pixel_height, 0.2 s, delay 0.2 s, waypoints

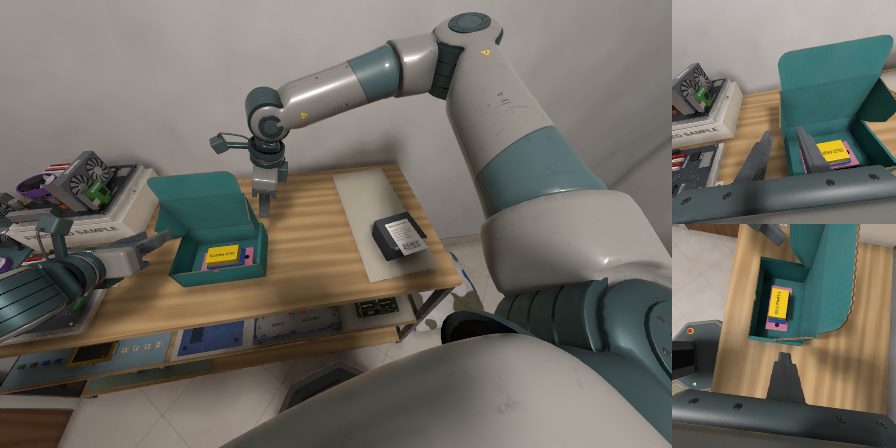R -186 430 394, -26 96 0, -14 -4 99, 0. L -431 430 315, -9 57 82, 99 0 11, 45. Base. Head -24 50. Camera 606, 0 77 64, 100 0 0

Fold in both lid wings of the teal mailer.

R261208174500500498500 L153236177501500500500 B499500500
